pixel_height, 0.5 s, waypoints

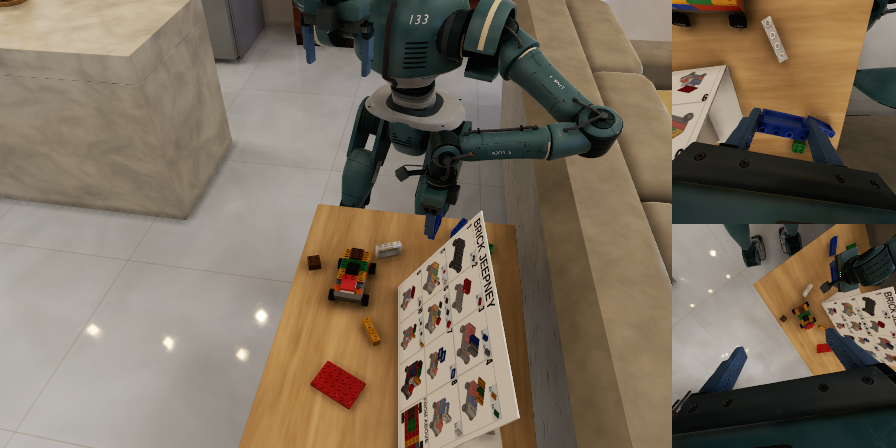R -10 424 869, 0 100 0, 87 0 -49, 110. L 207 801 814, 0 100 0, 42 0 91, 63. Base. Camera 929, -2 70 71, 100 3 0

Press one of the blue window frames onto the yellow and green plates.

R337061505 L376235126499483501490 B500500500
